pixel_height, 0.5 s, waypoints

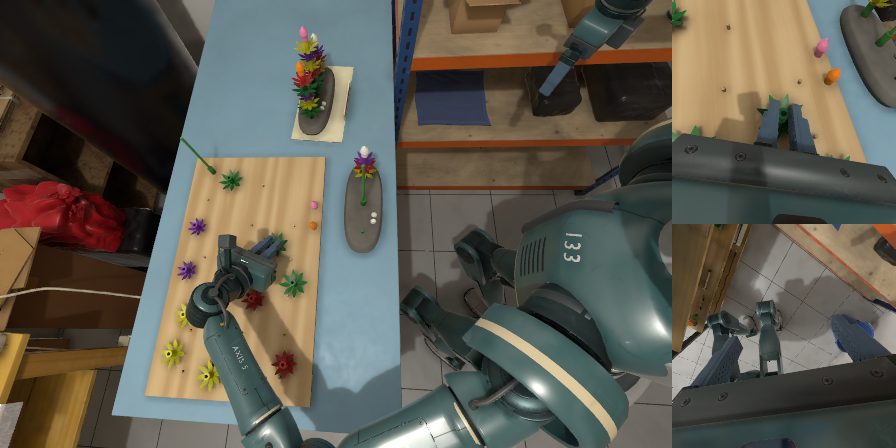R 404 481 472, 0 100 0, 74 0 68, 110. L -200 645 186, 31 64 70, 92 -1 -40, 13. Base. Camera 681, -8 94 33, 100 9 0

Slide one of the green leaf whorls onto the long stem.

L274229102500506500487 B500500500
